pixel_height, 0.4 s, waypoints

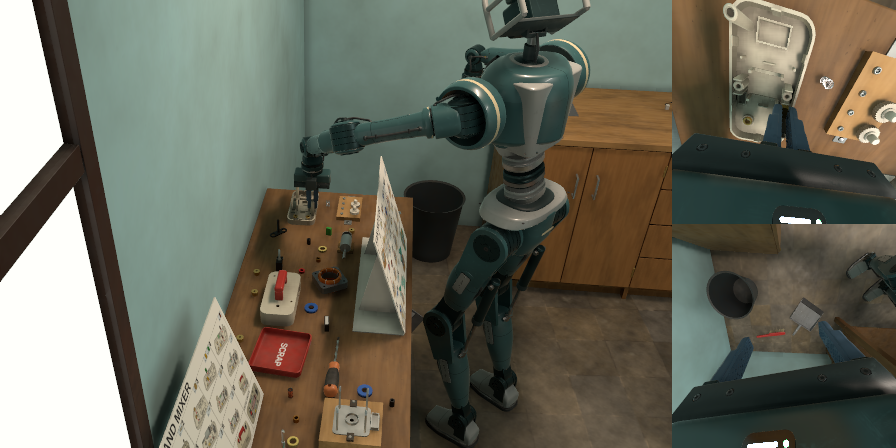R 521 1145 2454, 1 100 0, 19 -1 -98, 92. L -53 1238 1919, 0 100 0, 100 0 -8, 8. Base. Camera 1275, 1 56 83, 100 -2 0

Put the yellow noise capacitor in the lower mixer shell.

R468107130500500499500 L312204032500499500515 B500500500
